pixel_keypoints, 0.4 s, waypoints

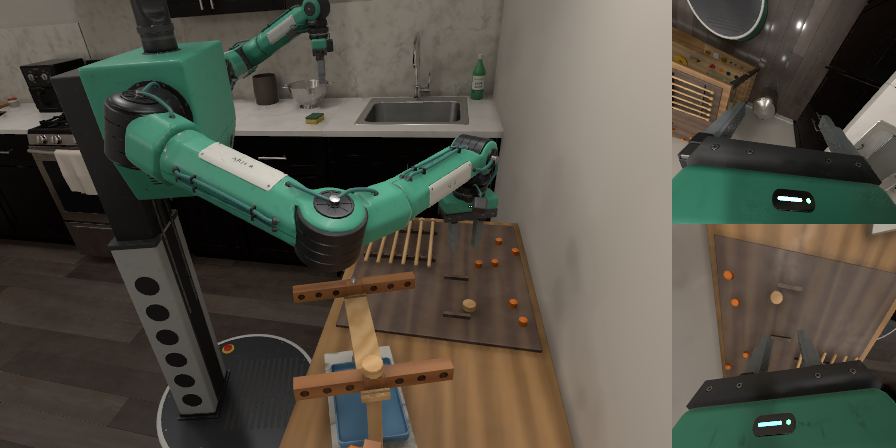R 283 44 898, 7 86 50, -99 11 -5, 40. L -47 -508 1393, 7 86 51, -1 -51 86, 110. Base. Camera 1504, -8 -86 -51

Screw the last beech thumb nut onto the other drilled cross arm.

R630502539638567536612571537 L484256526 B500500500
